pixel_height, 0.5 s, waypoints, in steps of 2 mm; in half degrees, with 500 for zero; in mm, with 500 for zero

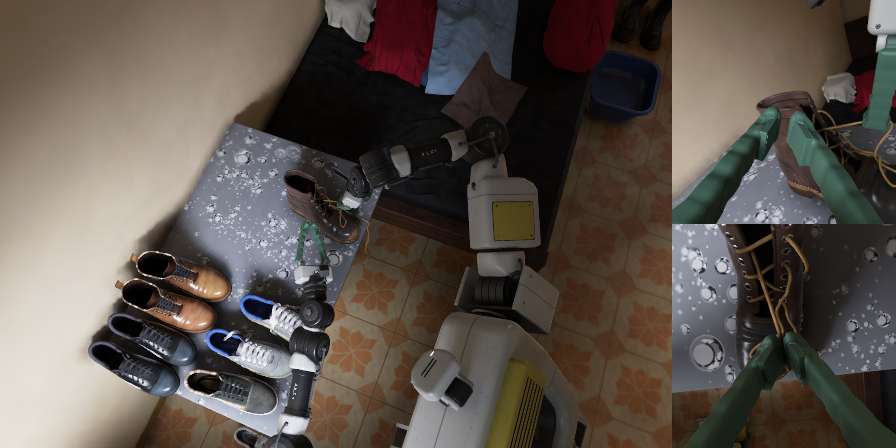R -28 1394 638, -28 95 12, 34 -2 94, 2. L -126 1320 528, -11 -3 99, 86 50 11, 7. Camera 1540, -3 93 38, 100 4 0

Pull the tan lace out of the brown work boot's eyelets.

R364203078476493530498 L308227109500500499501
